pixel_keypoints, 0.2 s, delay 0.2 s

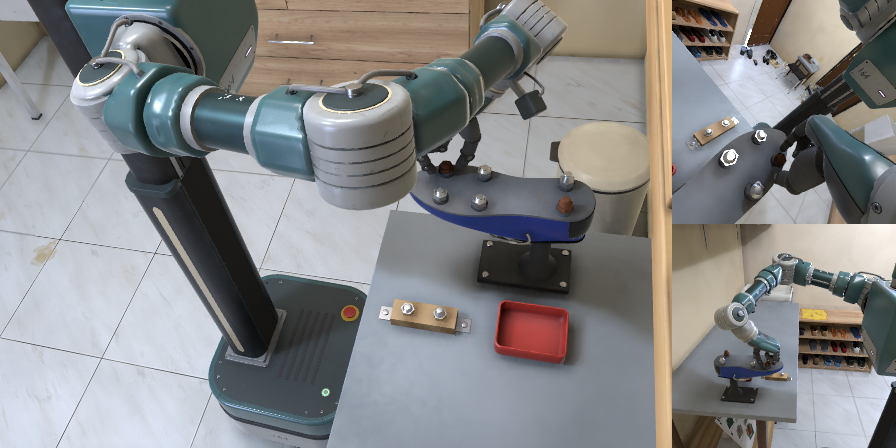R 158 -86 919, 15 61 78, -99 15 8, 15, tips 15 26 124, 16 68 126, 6 44 74, -10 40 66, -21 39 60. Base. Camera 896, -16 -60 -78

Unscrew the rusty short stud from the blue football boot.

R606317498618419491600401508t500500500i500500500m500500500r500500499l500500500 B500500500
